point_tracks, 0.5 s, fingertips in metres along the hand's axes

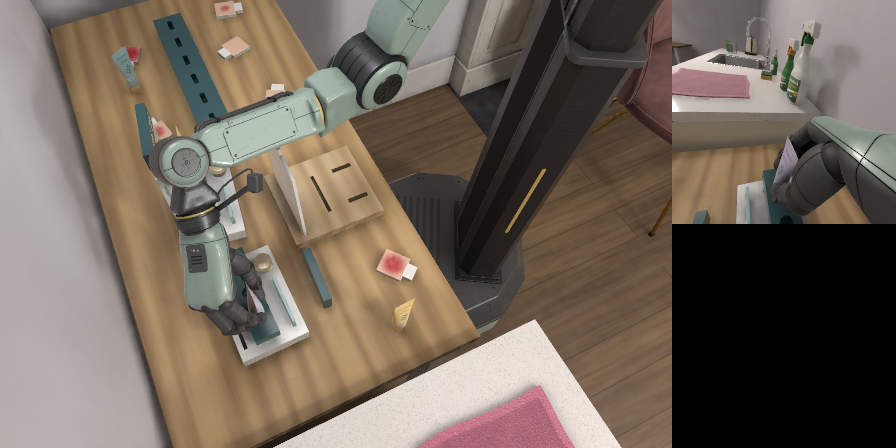R -131 134 853, 40 52 75, -14 85 -51, 18, tips 19 35 148, 31 72 150, 8 73 150, -13 51 67. Base. Camera 934, 0 -48 -88
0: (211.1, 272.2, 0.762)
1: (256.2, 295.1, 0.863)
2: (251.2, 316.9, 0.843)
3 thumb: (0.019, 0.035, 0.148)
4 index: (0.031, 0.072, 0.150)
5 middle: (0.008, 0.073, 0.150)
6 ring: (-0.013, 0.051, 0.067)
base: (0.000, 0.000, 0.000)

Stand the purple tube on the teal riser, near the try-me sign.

0: (211.5, 272.2, 0.764)
1: (256.7, 294.0, 0.866)
2: (251.1, 318.0, 0.844)
3 thumb: (0.019, 0.033, 0.148)
4 index: (0.031, 0.074, 0.150)
5 middle: (0.008, 0.075, 0.150)
6 ring: (-0.013, 0.051, 0.068)
